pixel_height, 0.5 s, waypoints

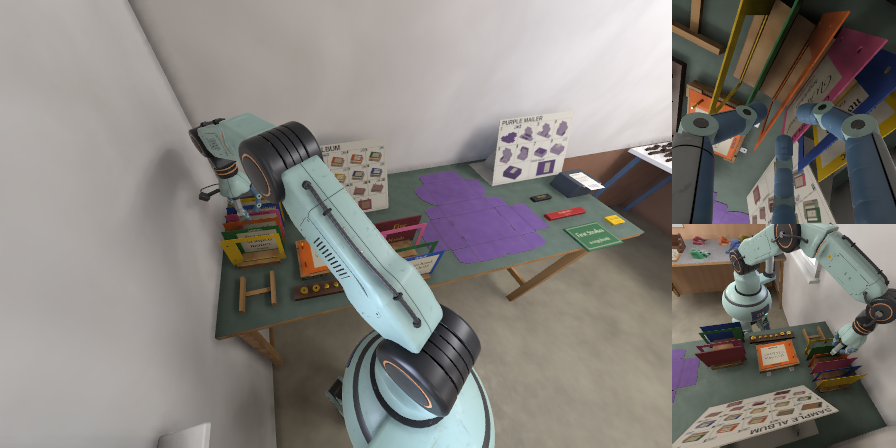R -293 546 519, 12 99 -9, -15 11 98, 31, tips 0 -26 147, 19 11 147, -19 11 147. Base. Head -43 50. Camera 731, 0 76 65, 100 0 0

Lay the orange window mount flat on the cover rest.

R250219147504497500497t500503500i499500500m501500500 E501500
